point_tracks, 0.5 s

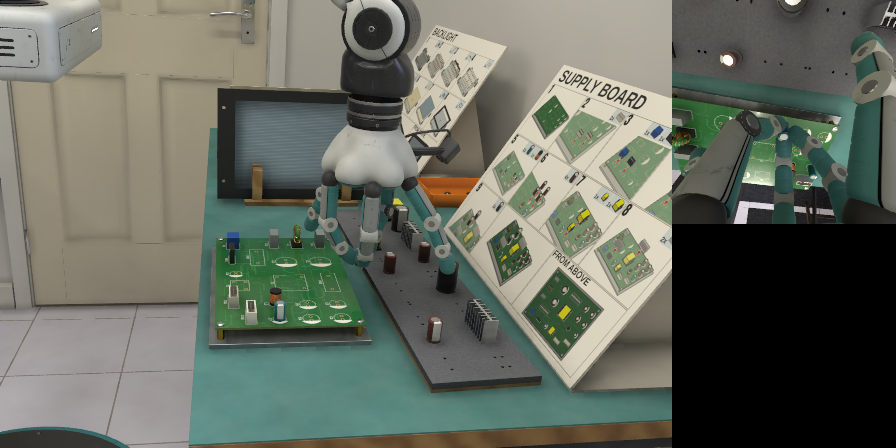R 31 32 769, -7 93 36, -55 26 -79, 7, tips 0 -10 146, 94 -30 143, 7 9 146, -8 10 146, -94 -31 143. Base. Camera 376, 7 -93 -36
0: (370.1, 149.8, 0.726)
1: (367.2, 246.7, 0.779)
2: (355.3, 253.5, 0.758)
3: (0.000, -0.010, 0.146)
4: (0.094, -0.030, 0.143)
5: (0.007, 0.009, 0.146)
6: (-0.008, 0.010, 0.146)
7: (-0.094, -0.031, 0.143)
base: (0.000, 0.000, 0.000)

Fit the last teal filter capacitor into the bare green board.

0: (325.4, 145.5, 0.731)
1: (317.7, 242.1, 0.783)
2: (321.7, 248.8, 0.765)
3: (0.000, 0.009, 0.133)
4: (0.089, -0.029, 0.145)
5: (-0.005, -0.005, 0.134)
6: (0.003, -0.005, 0.134)
7: (-0.093, -0.030, 0.144)
